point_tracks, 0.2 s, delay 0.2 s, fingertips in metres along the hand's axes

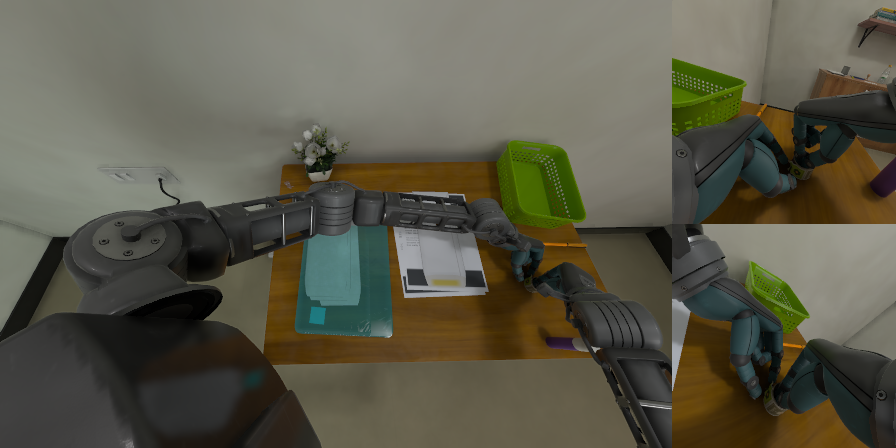R 516 149 570, 6 36 93, 68 -70 23, 0, tips 13 38 125, 18 46 124, 6 44 73, -10 40 65. L 493 129 583, 27 89 37, -92 35 -17, 10, tips 15 -29 125, 15 -64 126, 6 -44 73, -10 -40 66. Base. Camera 598, 0 -42 -91
0: (583.6, 274.6, 0.458)
1: (535.9, 284.5, 0.567)
2: (539.6, 278.5, 0.572)
3 thumb: (0.013, 0.038, 0.125)
4 index: (0.018, 0.046, 0.124)
5 middle: (0.006, 0.044, 0.073)
6 ring: (-0.010, 0.040, 0.065)
10: (526.3, 232.4, 0.539)
11: (520.1, 274.9, 0.580)
12: (528.9, 270.5, 0.586)
13 thumb: (0.015, -0.029, 0.125)
14 index: (0.015, -0.064, 0.126)
15 middle: (0.006, -0.044, 0.073)
16 ring: (-0.010, -0.040, 0.066)
base: (0.000, 0.000, 0.000)

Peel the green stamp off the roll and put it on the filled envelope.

0: (580.8, 275.5, 0.462)
1: (534.0, 285.2, 0.572)
2: (537.6, 279.3, 0.576)
3 thumb: (0.015, 0.043, 0.123)
4 index: (0.017, 0.049, 0.124)
5 middle: (0.006, 0.044, 0.072)
6 ring: (-0.010, 0.040, 0.064)
10: (528.5, 234.0, 0.538)
11: (521.9, 276.7, 0.579)
12: (531.1, 272.0, 0.585)
13 thumb: (0.015, -0.028, 0.125)
14 index: (0.015, -0.065, 0.126)
15 middle: (0.006, -0.044, 0.075)
16 ring: (-0.010, -0.041, 0.065)
